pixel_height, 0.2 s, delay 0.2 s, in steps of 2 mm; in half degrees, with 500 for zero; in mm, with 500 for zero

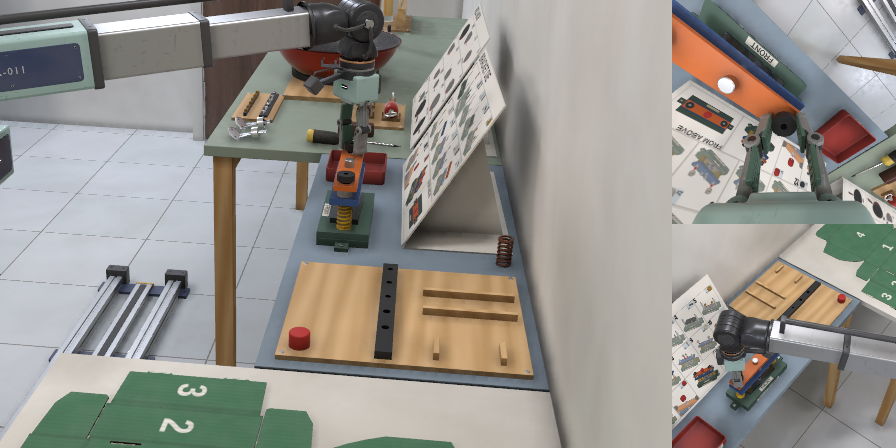R 53 557 1686, 0 100 0, -60 0 80, 31. Camera 1487, 2 39 92, 100 -4 0

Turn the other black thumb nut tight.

R352141466500500500515
